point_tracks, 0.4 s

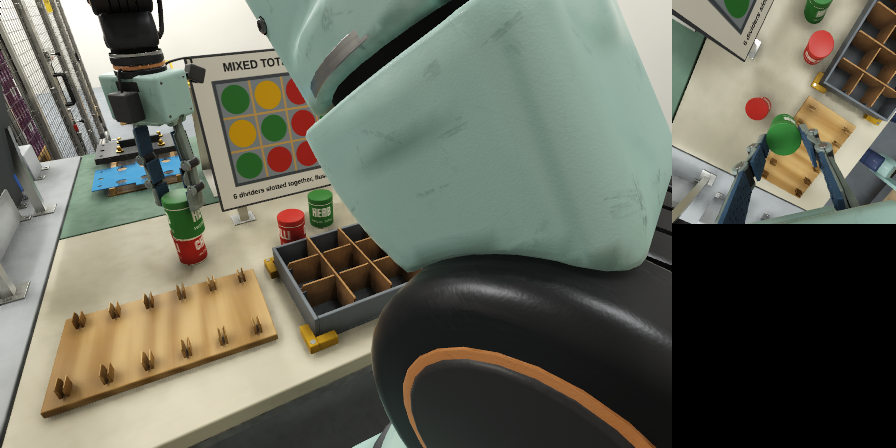R -251 -48 586, 3 85 53, 94 15 -29, 52. Base. Camera 436, -4 -85 -53
0: (154.3, 117.3, 0.522)
1: (158.2, 190.0, 0.597)
2: (195.6, 195.7, 0.576)
base: (0.000, 0.000, 0.000)

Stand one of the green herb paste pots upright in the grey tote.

0: (226.7, 117.3, 0.524)
1: (224.5, 190.5, 0.597)
2: (258.9, 195.1, 0.578)
